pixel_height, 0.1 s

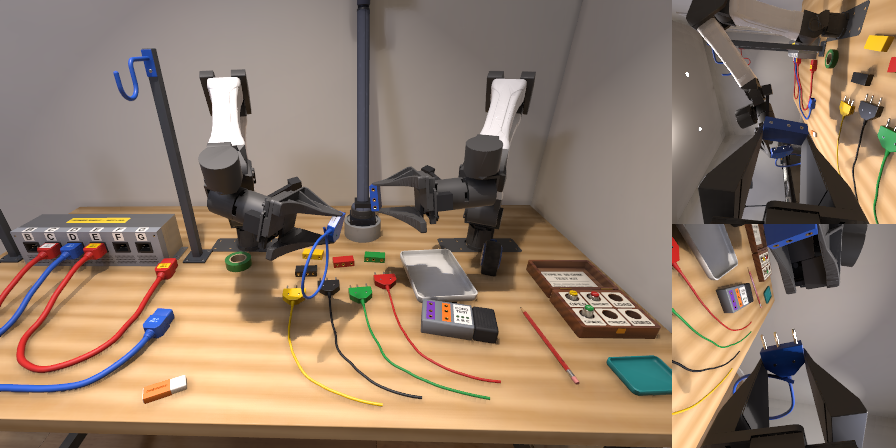R -12 272 518, 92 21 -34, 25 -97 6, 47. L 79 266 626, -99 10 -2, 11 98 -15, 49. Camera 477, -1 46 89, 100 2 0

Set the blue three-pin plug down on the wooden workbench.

R324225197500498514490 L384197207497493488490
